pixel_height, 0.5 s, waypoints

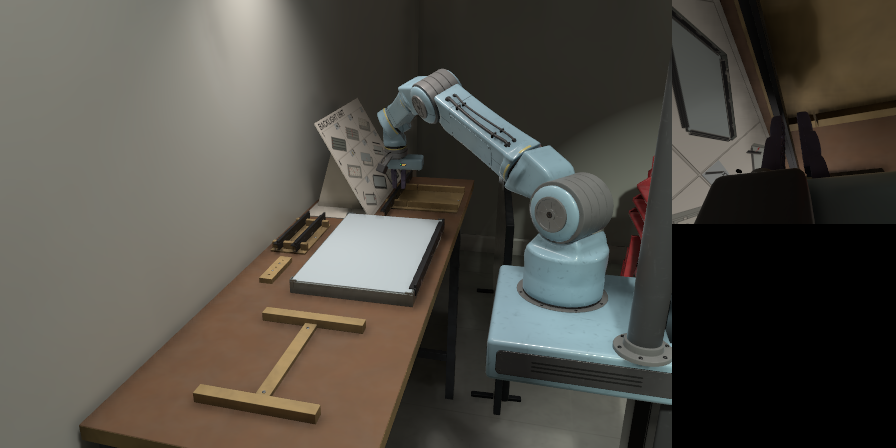R 160 521 1706, 5 99 13, 95 -1 -30, 14. Base. Camera 583, -1 35 94, 100 3 0

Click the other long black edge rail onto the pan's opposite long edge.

R397184042505501499500
